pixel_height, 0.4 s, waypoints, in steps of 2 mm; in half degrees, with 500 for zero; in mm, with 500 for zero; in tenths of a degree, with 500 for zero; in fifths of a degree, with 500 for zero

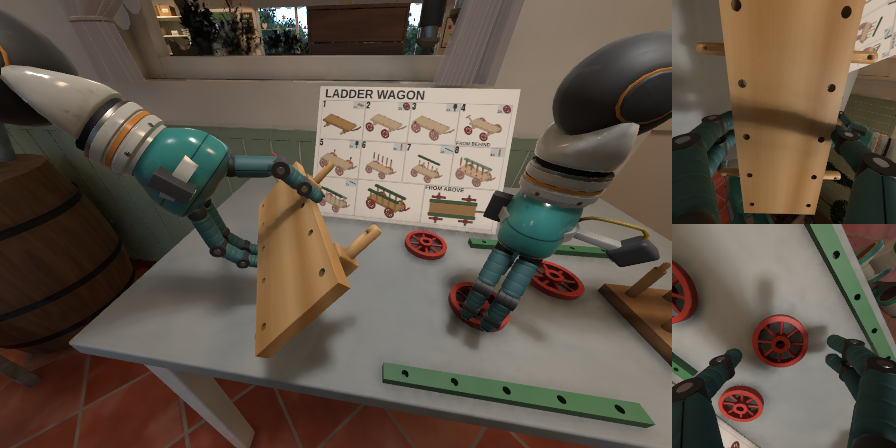R 215 252 200, -1 100 0, -68 0 -73, 94, tips 0 -56 145, 12 55 147, -12 55 147. L -69 168 231, 69 70 18, 68 -71 18, 98, tips 0 58 146, 12 -57 147, -12 -57 147. Base. Head -3 36. Camera 1047, 0 58 81, 100 0 0

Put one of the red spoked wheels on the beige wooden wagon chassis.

R480300381501501499501t500500500i500501499m500501499 L281224440500500500485t500471499i500526500m500526500 E500500
